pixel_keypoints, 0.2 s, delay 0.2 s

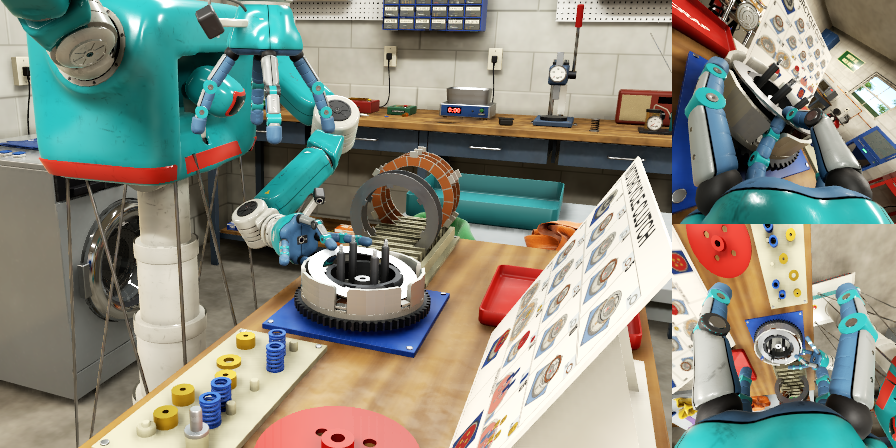R -80 -112 716, -3 96 28, -24 -28 93, 126, tips 0 -73 123, 72 0 123, 0 72 123, -72 0 123. L -9 41 994, 63 19 -75, 0 -97 -25, 0, tips 0 7 123, 75 0 122, 0 -5 122, -85 0 118. Base. Camera 1242, 2 -96 -28

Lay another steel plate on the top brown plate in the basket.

R428182500 L443517514486525514486555517t500506499i512500494m500492500r495500496 B500500500
